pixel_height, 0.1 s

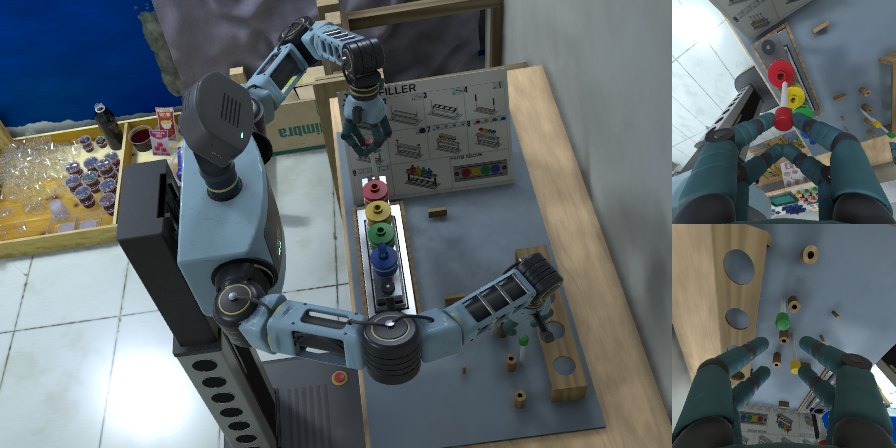R 175 1421 824, -7 98 20, -95 0 -33, 31, tips 18 -23 131, 19 24 131, -19 24 131, -19 -24 131. L -107 1251 1173, -8 98 -19, 92 0 -40, 13, tips 19 14 130, 19 -15 131, -19 -6 128, -19 5 128. Base. Camera 1601, -11 79 61, 99 14 0

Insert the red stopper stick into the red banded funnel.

R519318179500500500501i500499500m500499500r500501500 L363149336499504501487t500485494i500524489m500513494r500488493
